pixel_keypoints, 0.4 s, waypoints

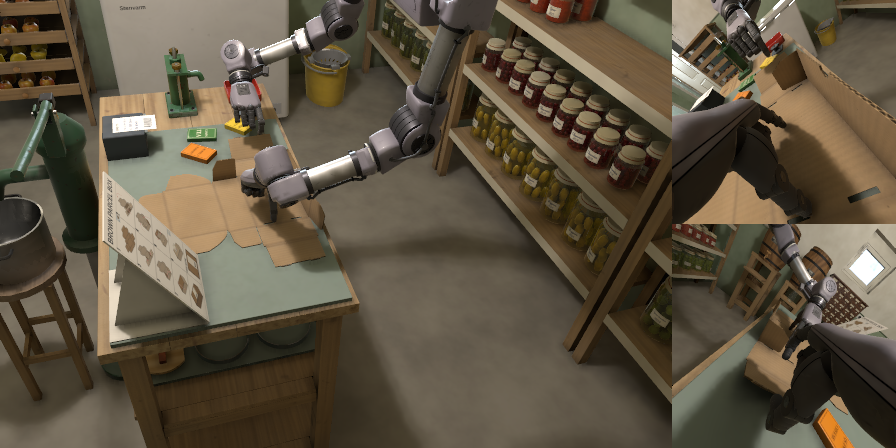R -231 -262 1581, 3 90 44, 31 40 -86, 34, tips 15 13 111, 24 80 113, 5 44 74, -11 40 66, -27 38 60. L -180 -54 1417, -7 74 67, 43 63 -65, 72, tips 15 14 122, 26 -103 125, 5 -43 75, -11 -40 66, -27 -38 60. Base. Camera 1726, 6 -75 -66

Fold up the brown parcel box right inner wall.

R418324505420380509424390505t500500500i500500500r500500501l500500501 L431418509438488511428461505t500494501i498512502m500500500r500500500l500500500 B500500500
